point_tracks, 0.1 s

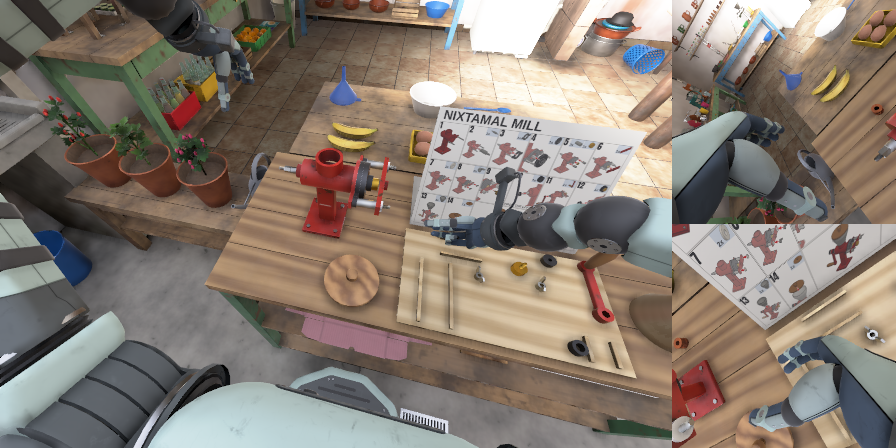R 206 7 557, -85 -4 53, 51 23 83, 57, tips 12 3 105, 20 75 106, 5 71 105, -8 34 55. L -184 -247 493, 0 58 82, -23 80 -56, 81, tips 13 10 103, 18 -89 104, 3 -89 105, -11 -90 102. Base. Camera 607, 0 -58 -82
0: (500.2, 229.4, 0.494)
1: (429.1, 222.0, 0.525)
2: (436.5, 230.0, 0.589)
3: (0.012, 0.003, 0.105)
4: (0.020, 0.075, 0.106)
5: (0.005, 0.071, 0.105)
6: (-0.008, 0.034, 0.055)
10: (211.5, 11.1, 0.395)
11: (223.7, 105.1, 0.465)
12: (247.4, 77.1, 0.521)
13: (0.013, 0.010, 0.103)
14: (0.018, -0.089, 0.104)
15: (0.003, -0.089, 0.105)
16: (-0.011, -0.090, 0.102)
base: (0.000, 0.000, 0.000)

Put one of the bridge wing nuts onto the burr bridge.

0: (513.0, 227.2, 0.478)
1: (439.8, 229.6, 0.538)
2: (451.4, 235.9, 0.581)
3: (0.012, 0.011, 0.105)
4: (0.020, 0.066, 0.105)
5: (0.005, 0.064, 0.105)
10: (211.5, 11.1, 0.395)
11: (223.7, 105.1, 0.465)
12: (247.5, 77.1, 0.522)
